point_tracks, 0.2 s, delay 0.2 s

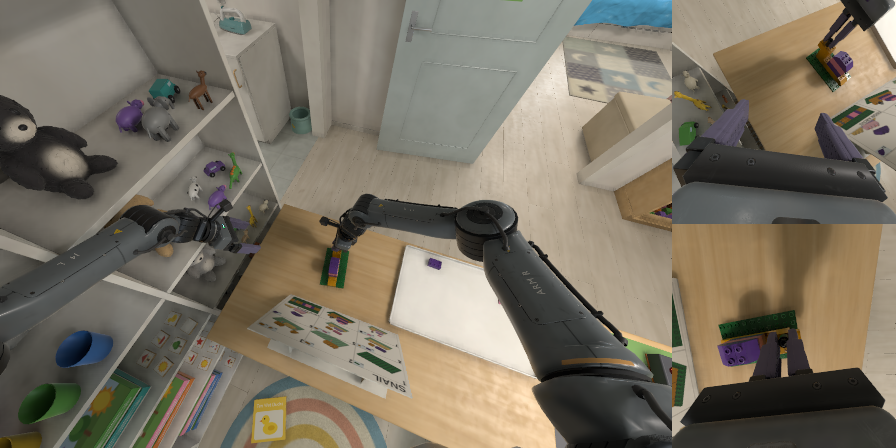R -1 85 871, -29 43 86, 18 -85 49, 14. L -283 42 732, 49 18 85, 53 72 -45, 94. Base. Camera 891, 0 -50 -87
0: (345.1, 233.0, 0.769)
1: (334.0, 249.0, 0.863)
2: (335.6, 241.0, 0.880)
10: (213.2, 230.4, 0.629)
11: (254.7, 249.3, 0.706)
12: (242.4, 223.3, 0.757)
base: (0.000, 0.000, 0.000)

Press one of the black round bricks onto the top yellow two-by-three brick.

0: (345.0, 233.8, 0.774)
1: (334.3, 247.9, 0.872)
2: (335.3, 243.3, 0.882)
10: (213.2, 230.4, 0.629)
11: (254.7, 249.4, 0.706)
12: (242.4, 223.3, 0.757)
